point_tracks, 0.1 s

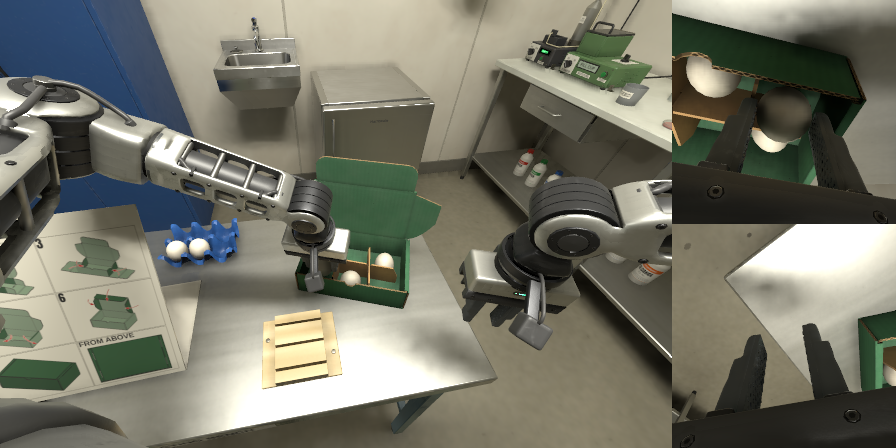R 221 137 407, 1 68 73, -98 -14 14, 30. L -29 81 559, 4 50 86, -98 -14 13, 43. Base. Head 16 45. Camera 526, 0 -71 -71
0: (521.5, 269.4, 0.319)
1: (499.5, 316.9, 0.403)
2: (464.3, 310.6, 0.410)
10: (314.6, 235.3, 0.455)
11: (306.4, 259.7, 0.563)
12: (335.8, 264.7, 0.555)
base: (0.000, 0.000, 0.000)
head: (0.275, 0.783)

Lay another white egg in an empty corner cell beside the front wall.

10: (318.2, 237.4, 0.457)
11: (309.8, 261.4, 0.565)
12: (338.3, 266.2, 0.557)
